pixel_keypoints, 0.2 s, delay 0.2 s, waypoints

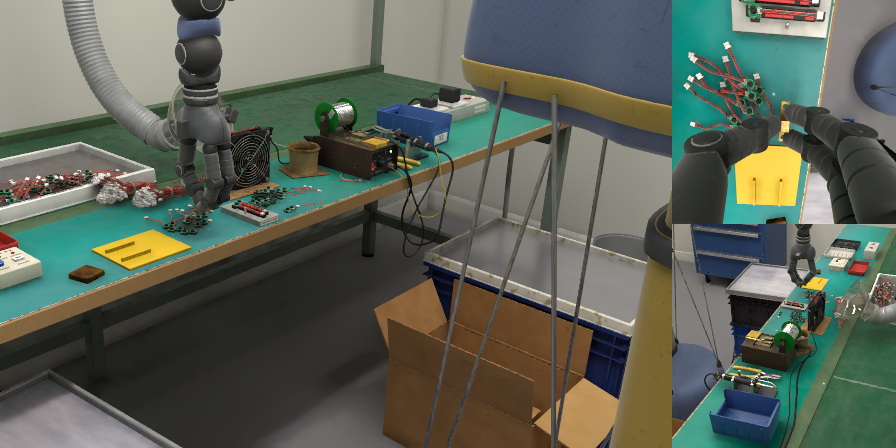R -237 -45 1432, -3 93 37, 76 26 -59, 1, tips 0 -14 177, 15 9 178, -15 10 178. Camera 574, 4 -93 -37

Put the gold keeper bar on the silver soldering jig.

R404356549402445547407449549t500504499i500497499m500497499
